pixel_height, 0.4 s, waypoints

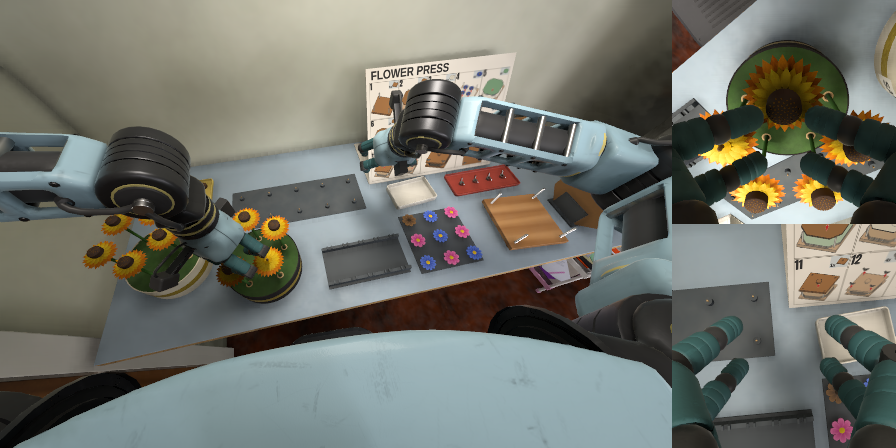R 106 367 387, -7 84 54, 99 0 13, 58, tips 19 -37 131, 19 37 131, -19 37 131, -19 -37 131. L -181 385 152, 1 100 0, -93 1 38, 24, tips 19 20 109, 19 -20 109, -19 -19 108, -19 19 108. Base. Camera 549, 0 86 51, 100 0 0

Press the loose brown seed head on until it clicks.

R381158182500500500499t500500500i500500500m500500500r500500500 L234256173500500500501t500500500i500500500m500500500r500501500 B500500500
